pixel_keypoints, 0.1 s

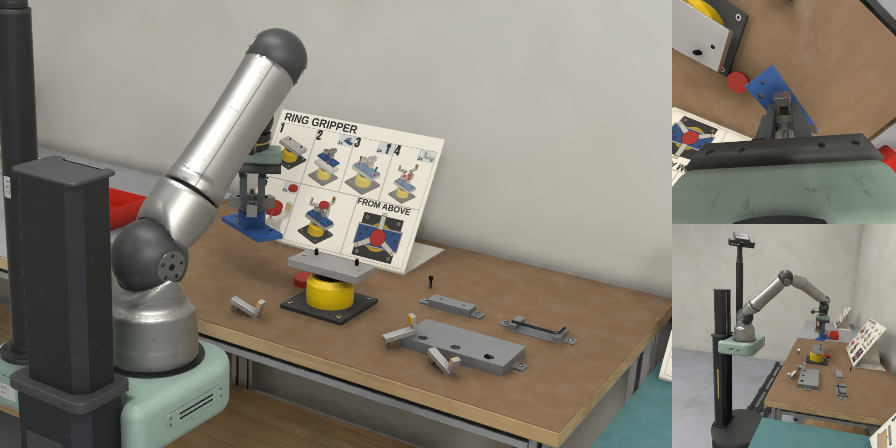R -168 -36 2184, -5 95 32, -100 -2 -7, 21. Base. Camera 1691, 4 -95 -32

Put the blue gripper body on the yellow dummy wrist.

R439383482442471483431471482 B500500500
